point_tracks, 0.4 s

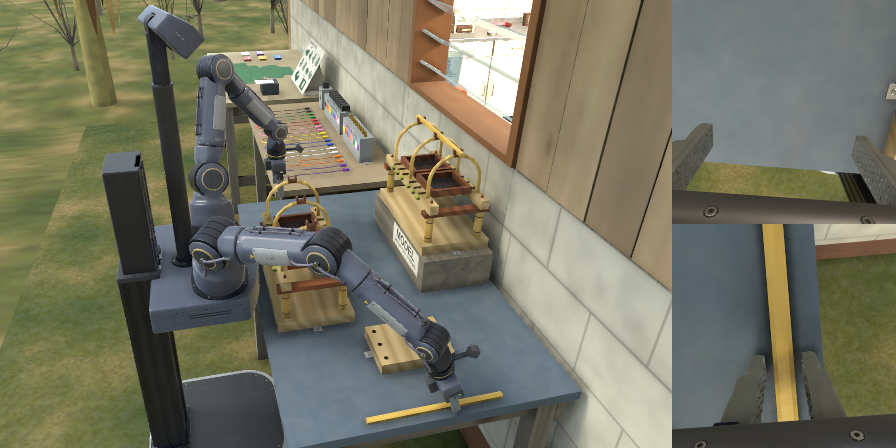R 289 441 1404, 32 78 54, 25 48 -84, 28. L -215 -137 2092, -1 87 49, 25 48 -84, 110. Base. Camera 1093, 1 -87 -50
0: (440.7, 369.4, 1.339)
1: (447.3, 393.0, 1.424)
2: (455.4, 407.4, 1.383)
10: (275.9, 156.1, 2.033)
11: (280.0, 193.8, 2.037)
12: (274.3, 178.9, 2.146)
base: (0.000, 0.000, 0.000)

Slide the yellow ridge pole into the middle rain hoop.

0: (440.3, 369.6, 1.338)
1: (449.5, 397.1, 1.412)
2: (452.9, 403.1, 1.395)
10: (275.8, 156.1, 2.033)
11: (279.9, 193.8, 2.037)
12: (274.3, 178.9, 2.147)
